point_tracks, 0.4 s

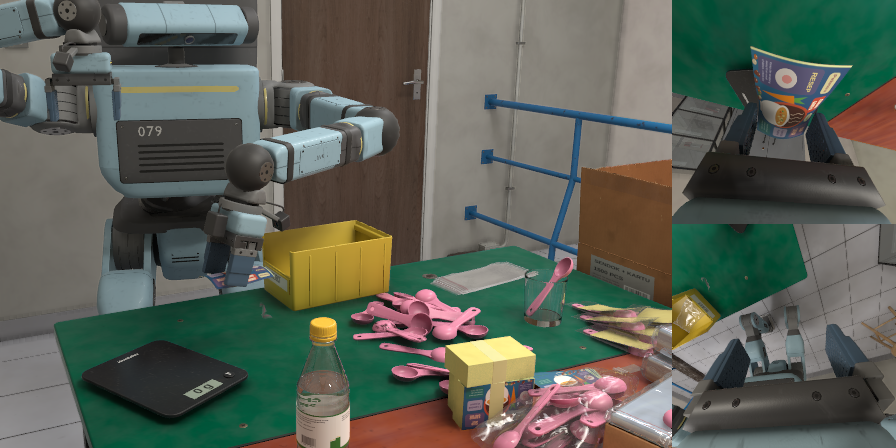R -442 -196 1277, -1 96 27, -97 5 -22, 94. L -178 78 1164, -24 97 9, 61 22 -76, 62. Camera 552, 1 -96 -27
0: (79.1, 42.1, 1.245)
1: (118.5, 111.5, 1.290)
2: (50.7, 112.8, 1.265)
10: (241.1, 198.9, 1.153)
11: (237.2, 278.4, 1.133)
12: (212.2, 264.7, 1.195)

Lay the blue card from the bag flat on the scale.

0: (79.0, 42.1, 1.245)
1: (118.5, 111.5, 1.290)
2: (50.7, 112.8, 1.265)
10: (190.9, 235.4, 1.129)
11: (187.5, 317.2, 1.108)
12: (162.8, 301.9, 1.168)
